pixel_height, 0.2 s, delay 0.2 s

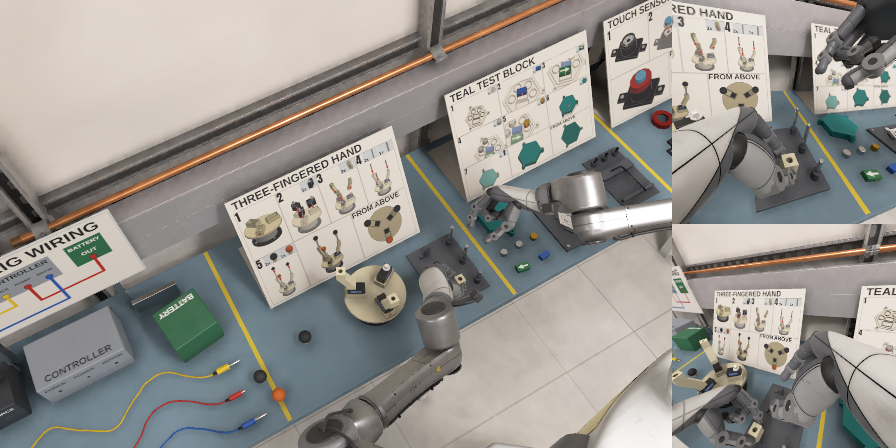R 253 1211 715, -53 76 -38, -58 0 81, 17, tips 15 27 134, 16 74 135, 7 47 80, -11 44 71. L 212 1337 654, 55 77 31, 48 0 -88, 4, tips 16 -36 134, 17 -65 135, 7 -47 77, -11 -44 68. Camera 1407, -4 85 52, 100 5 0

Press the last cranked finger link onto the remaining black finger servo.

R479229195500500500499t500500500i500500500m500500500r500500500 L457276091500499500496t505458478i509543474m500500496r500499495
